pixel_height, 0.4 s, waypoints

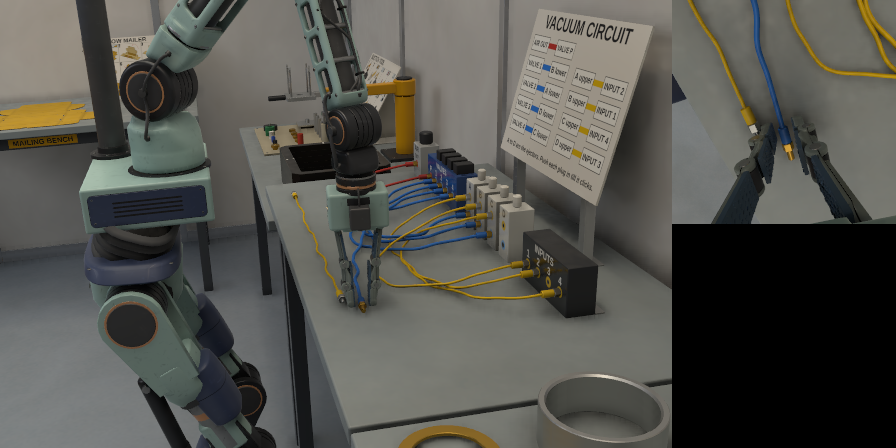R 14 542 1159, 0 100 0, 100 0 7, 22. Base. Camera 564, -2 34 94, 100 5 0

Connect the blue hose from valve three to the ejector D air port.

R360291021500499500478 B500500500
